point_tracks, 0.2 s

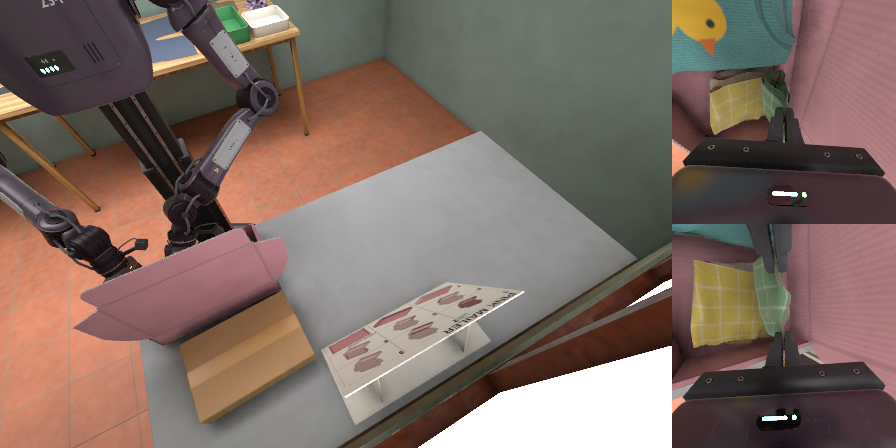R -492 204 821, 42 77 48, 37 34 -86, 3. L -407 161 842, -8 94 34, 37 35 -86, 3. Base. Camera 885, -4 -56 -83
0: (116.7, 268.2, 0.763)
1: (151.7, 297.0, 0.831)
2: (150.4, 301.7, 0.812)
10: (182.7, 241.8, 0.801)
11: (186.7, 284.0, 0.833)
12: (187.0, 279.7, 0.852)
base: (0.000, 0.000, 0.000)

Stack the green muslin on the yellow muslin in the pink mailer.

0: (119.1, 267.8, 0.778)
1: (153.5, 294.7, 0.851)
2: (152.7, 299.0, 0.834)
10: (184.3, 241.8, 0.816)
11: (188.7, 281.8, 0.855)
12: (188.7, 277.7, 0.872)
